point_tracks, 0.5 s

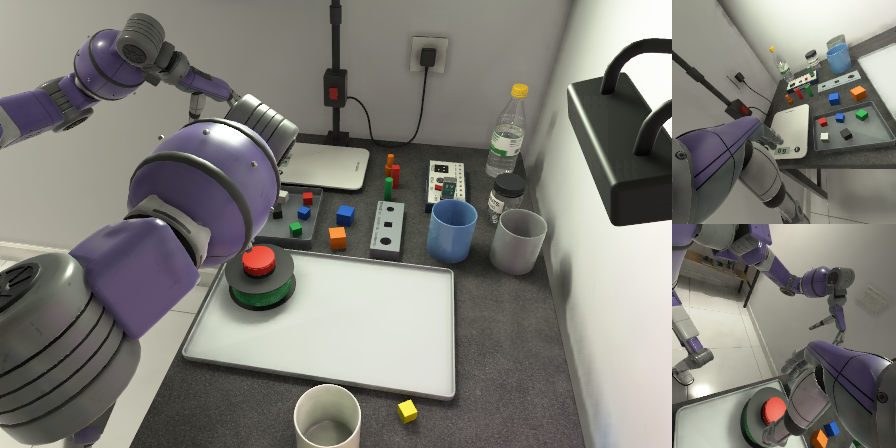R -153 2 705, 0 76 65, -54 -55 64, 78, tips 15 0 125, 24 93 125, 6 93 125, -10 40 66. L -242 -193 991, 0 76 65, -94 23 -27, 96, tips 15 12 123, 21 -106 124, 4 -106 125, -13 -107 122. Base. Camera 649, 0 -76 -65
0: (218.2, 154.8, 0.627)
1: (245.2, 243.1, 0.674)
2: (218.8, 206.7, 0.736)
3: (0.015, 0.000, 0.125)
4: (0.024, 0.093, 0.125)
5: (0.006, 0.093, 0.125)
6: (-0.010, 0.040, 0.066)
10: (208.2, 74.3, 0.913)
11: (190.0, 135.1, 0.976)
12: (245.9, 124.9, 1.007)
13: (0.015, 0.012, 0.123)
14: (0.021, -0.106, 0.124)
15: (0.004, -0.106, 0.125)
16: (-0.013, -0.107, 0.122)
base: (0.000, 0.000, 0.000)

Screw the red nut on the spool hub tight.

done
